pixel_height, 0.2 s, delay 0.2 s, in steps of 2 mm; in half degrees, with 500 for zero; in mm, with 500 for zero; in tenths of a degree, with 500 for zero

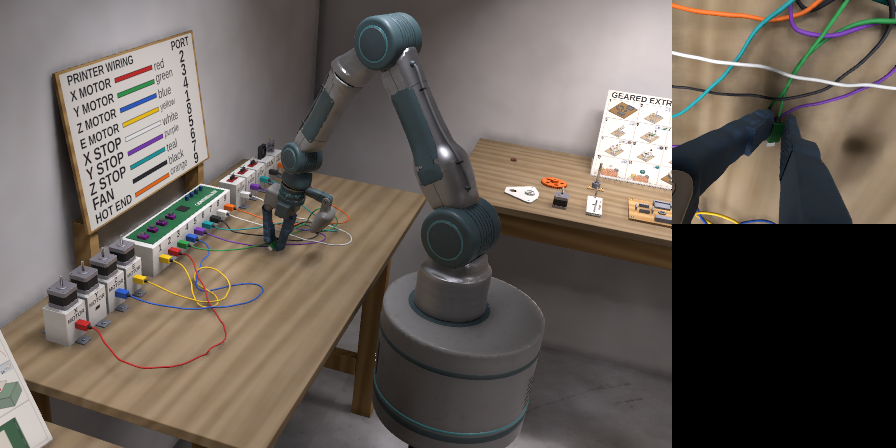R -84 846 1623, -19 98 8, 91 21 -36, 15. Base. Camera 1701, 3 43 90, 100 -7 0

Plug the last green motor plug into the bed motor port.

R277244426500500500493 B500500500
